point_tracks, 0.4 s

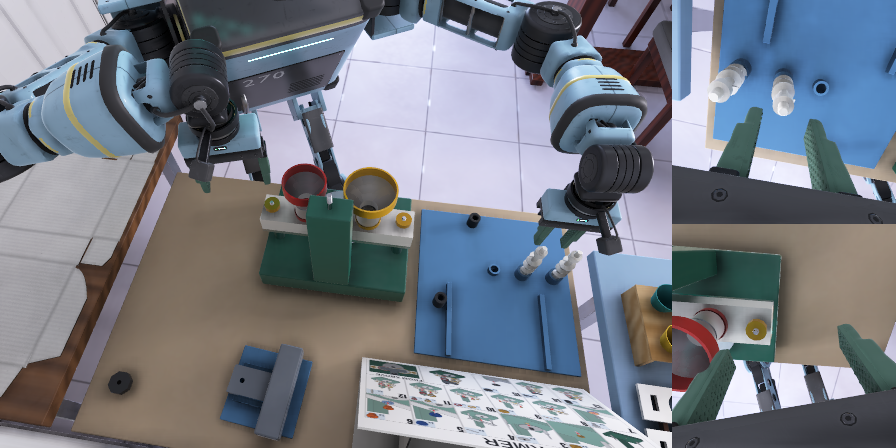R -165 -73 712, 2 51 86, -99 15 -6, 88. L 398 28 797, 0 51 86, -99 -12 8, 37. Base. Camera 871, -1 -51 -86
0: (216.4, 128.1, 0.609)
1: (267.9, 174.3, 0.716)
2: (201.9, 183.6, 0.709)
10: (583.2, 202.2, 0.694)
11: (535.5, 236.4, 0.799)
12: (567.5, 240.2, 0.795)
base: (0.000, 0.000, 0.000)

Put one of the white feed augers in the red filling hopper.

0: (182.2, 155.9, 0.647)
1: (234.8, 190.6, 0.759)
2: (173.2, 209.7, 0.741)
10: (583.0, 202.0, 0.694)
11: (535.5, 236.3, 0.799)
12: (567.5, 240.1, 0.795)
